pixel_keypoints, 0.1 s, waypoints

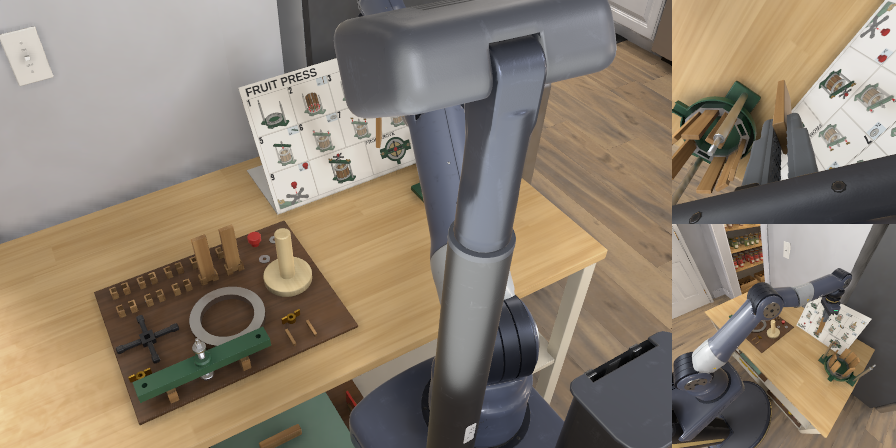R 89 -259 1379, 5 72 69, -99 -7 14, 9. Base. Camera 1041, -4 -73 -68

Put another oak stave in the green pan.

R541235500546313501537313500 B500464500
